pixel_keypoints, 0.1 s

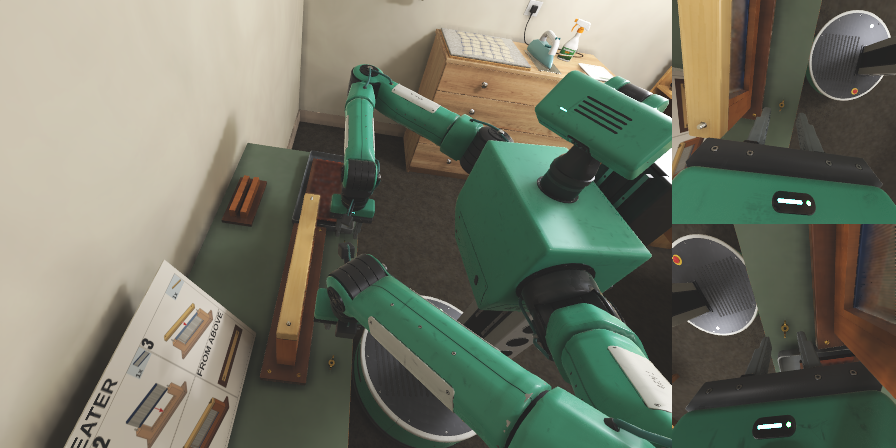R 30 24 951, -12 67 73, -99 -14 -4, 39. L 9 197 663, -11 53 84, 99 14 4, 39. Base. Camera 786, 12 -66 -74

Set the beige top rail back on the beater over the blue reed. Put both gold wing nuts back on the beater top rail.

R516467502520515502499510502 L511639560515675541488670541 B500500500
